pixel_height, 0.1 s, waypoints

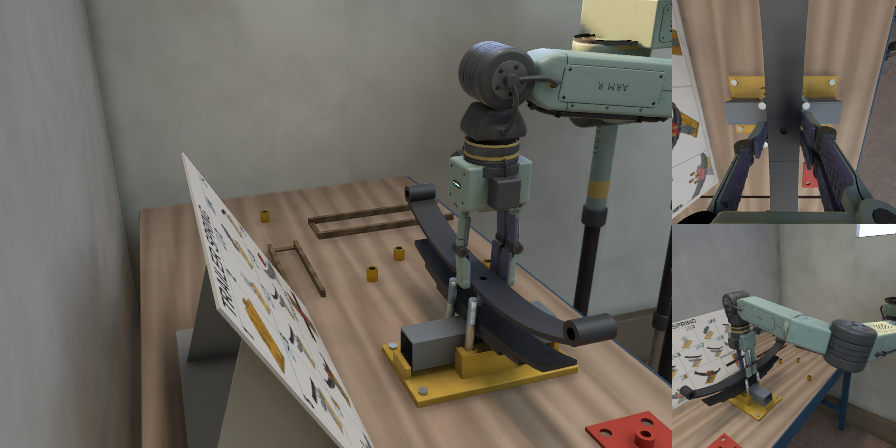R 175 376 730, 0 100 0, 96 0 27, 41. Base. Camera 515, -1 39 92, 100 3 0

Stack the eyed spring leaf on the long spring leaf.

R482274131501500500490 B500500500
